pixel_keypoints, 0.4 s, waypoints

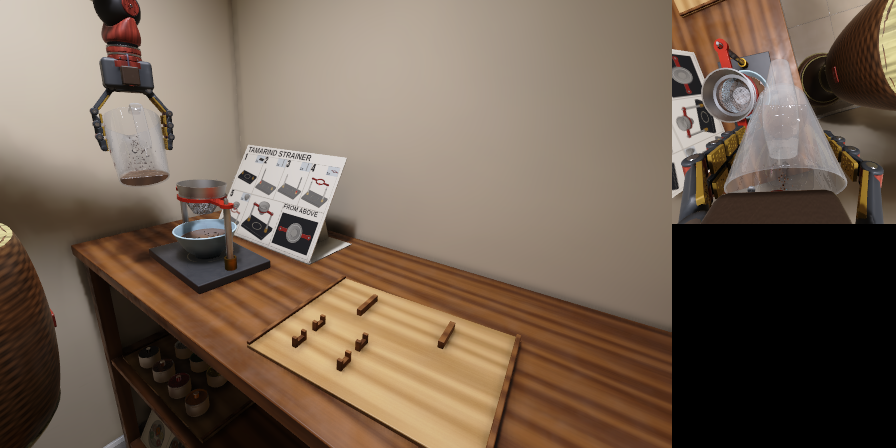R -453 -177 767, -2 96 28, -79 16 -60, 113. Base. Camera 384, 3 -95 -32

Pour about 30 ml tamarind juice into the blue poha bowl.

R287323551318396573261399578 B500500500
